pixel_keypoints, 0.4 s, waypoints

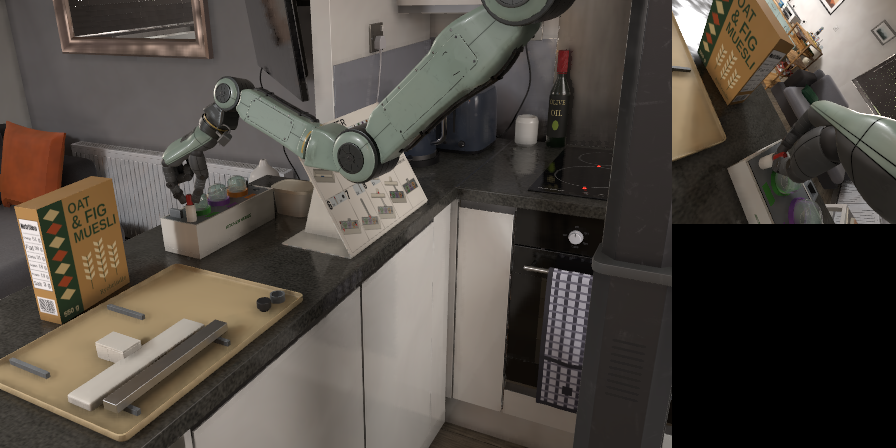R -331 -63 1451, 1 85 52, -100 1 2, 0, tips 20 43 149, 22 70 150, 8 54 76, -13 52 67. Base. Camera 603, -4 -93 -37

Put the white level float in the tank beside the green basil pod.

R348403507358475507352475507t503516495i502485495m500499501r500500500 B500500500
